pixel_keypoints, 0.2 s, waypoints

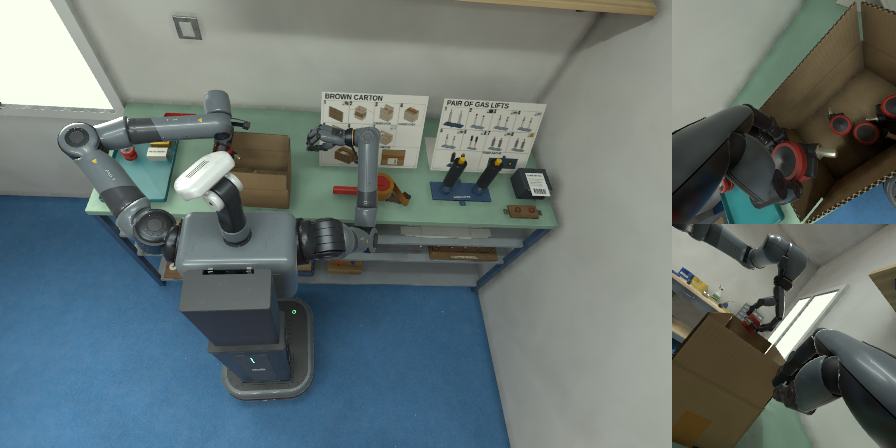R -90 -279 1329, -70 27 66, -70 -44 -56, 0, tips 17 41 123, 24 52 124, 6 50 124, -13 51 121. L -383 -255 1246, -27 76 59, 5 62 -78, 41, tips 16 -17 123, 26 -75 124, 6 -73 125, -15 -69 121. Base. Camera 2044, 8 -50 -86

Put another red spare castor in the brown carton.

R497363500476387500472382500t500502500i500497499m500499500r500500500 L396356534392407538394398528t501485498i499509499m500506499r500500500 B500500500
